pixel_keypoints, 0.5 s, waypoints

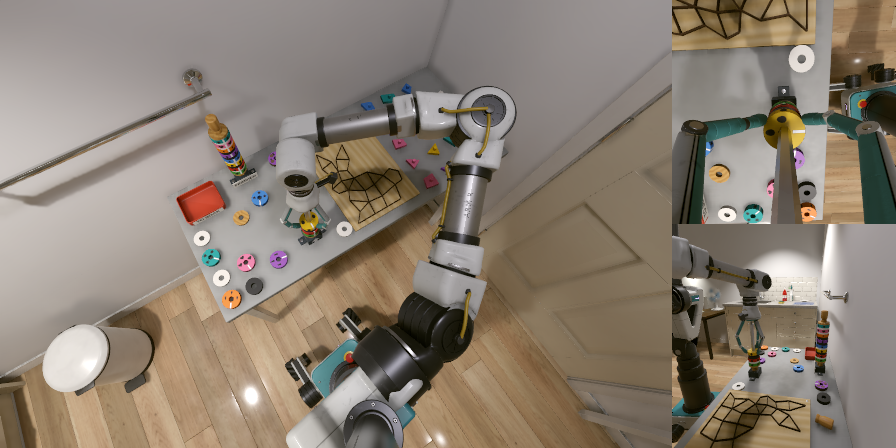R -78 -12 890, 0 36 93, -1 93 -36, 49, tips 0 -31 199, 27 16 199, -26 15 199. Camera 1721, 0 -36 -93

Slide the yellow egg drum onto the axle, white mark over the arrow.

R469467509473475509471513506t500497500i503502500m497502500
